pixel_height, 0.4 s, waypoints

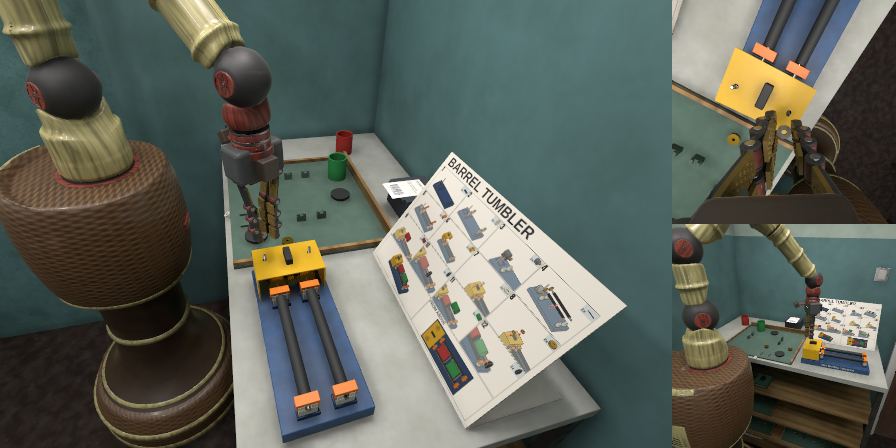R -120 438 529, 3 100 -2, -68 0 -73, 17. Base. Camera 604, 3 62 78, 100 -4 0

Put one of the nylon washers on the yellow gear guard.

R264245136499499500496 B500500500
